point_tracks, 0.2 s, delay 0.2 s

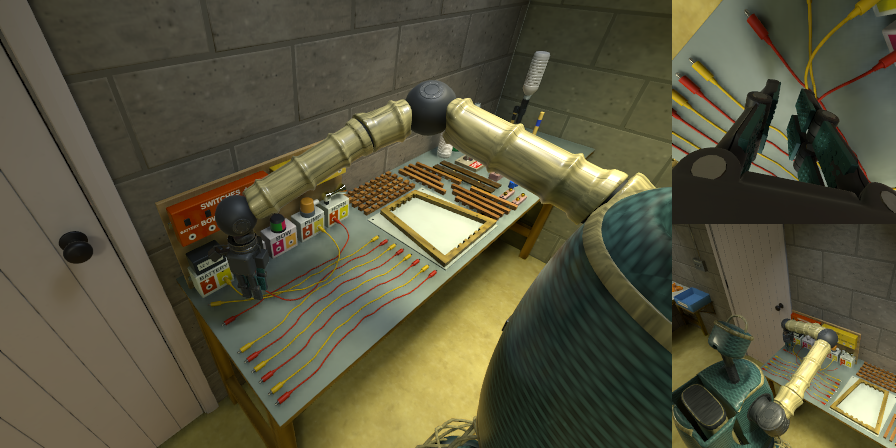R -206 162 862, 2 78 63, 22 -61 76, 20. Camera 762, 1 -78 -63
0: (245.1, 252.7, 0.787)
1: (250.5, 293.0, 0.847)
2: (256.8, 281.1, 0.877)

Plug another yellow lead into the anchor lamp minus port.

0: (246.4, 277.9, 0.743)
1: (257.0, 317.9, 0.804)
2: (253.7, 305.1, 0.833)
